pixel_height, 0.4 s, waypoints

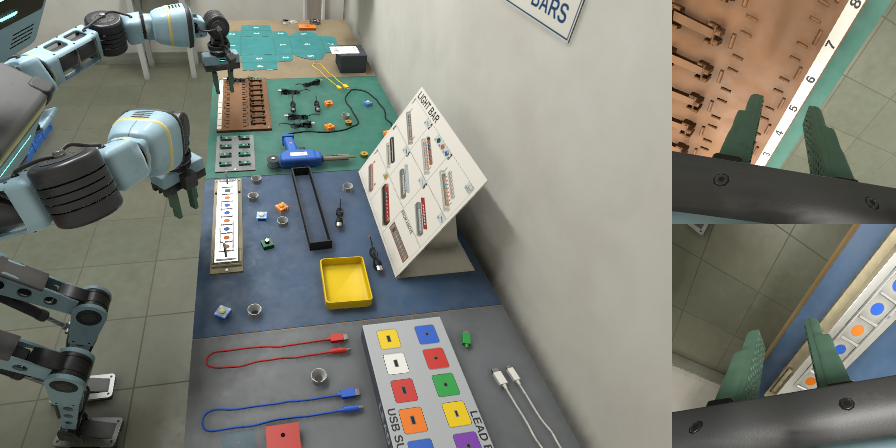R -321 684 819, 0 100 -1, 59 1 81, 36. L -344 680 1441, 1 100 0, -92 1 -39, 36. Base. Camera 770, 3 66 75, 100 -4 0

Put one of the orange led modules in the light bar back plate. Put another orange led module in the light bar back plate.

R185207085500499500500 L224088090500500500500 B558559462
